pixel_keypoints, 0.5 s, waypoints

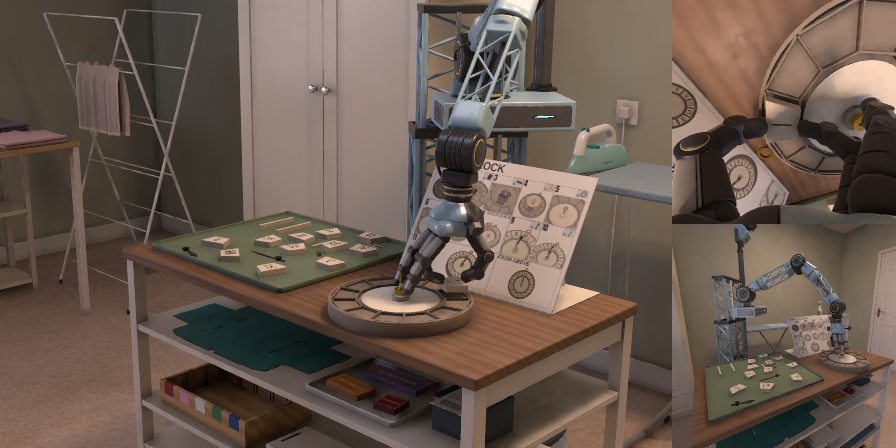R 241 119 2048, -4 97 26, -96 3 -27, 36, tips 0 -32 158, 30 106 171, 0 27 160, -30 105 171. Base. Camera 708, 0 -97 -26

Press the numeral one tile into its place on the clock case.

R618516502623598501604599503t500502499i500505496m500497499r500507496 B500500500
